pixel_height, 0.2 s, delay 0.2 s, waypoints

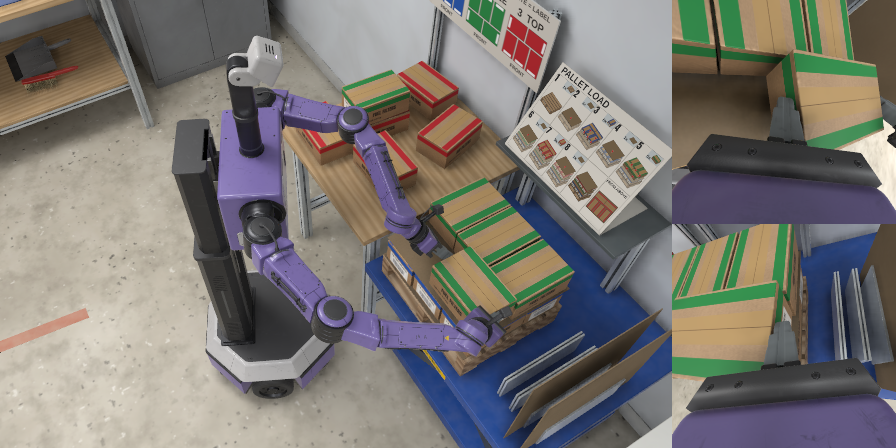R 414 1507 803, 55 60 59, 65 14 -75, 0. L 302 1511 1005, 70 70 -14, 19 -38 -90, 0. Base. Camera 1705, -1 80 60, 100 2 0

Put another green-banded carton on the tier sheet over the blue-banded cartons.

R494319163501500500500 L447262160499503499501 B500500500
